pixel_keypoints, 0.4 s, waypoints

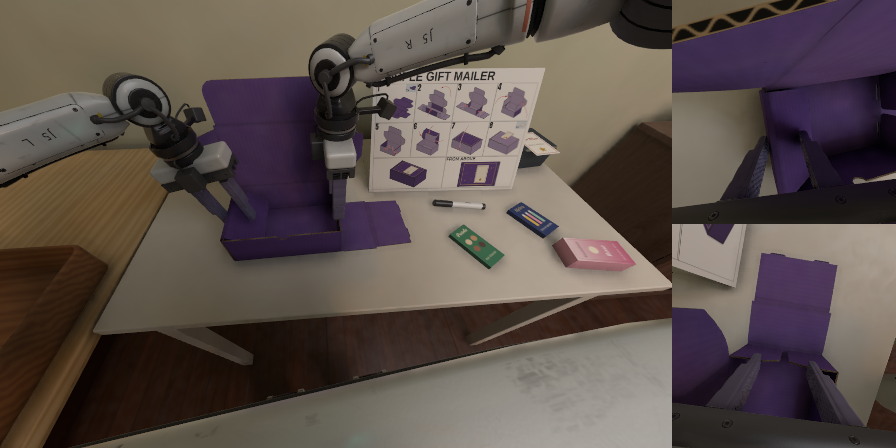R 1 -53 505, 0 61 79, 11 79 -61, 69. L -221 -17 510, 20 59 78, 97 -21 -9, 46. Base. Camera 1236, 0 -62 -78

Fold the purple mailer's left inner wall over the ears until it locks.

R501408533498452528503497521 L382443554416497554392501536 B500500499
